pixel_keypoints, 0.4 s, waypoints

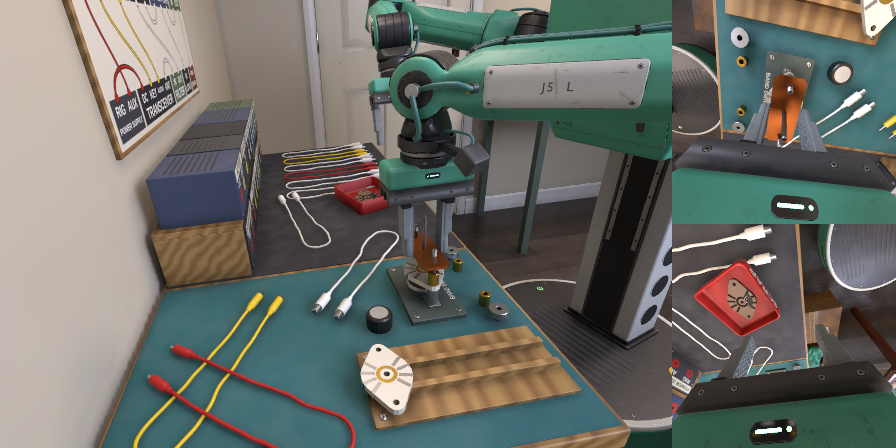R 138 -185 825, 12 97 20, 99 -14 10, 80. L 123 27 534, 8 90 43, -99 14 -10, 38. Base. Camera 359, -7 -89 -46

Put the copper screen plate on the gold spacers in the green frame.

R559282500 L588414508571541509603533507 B500500500
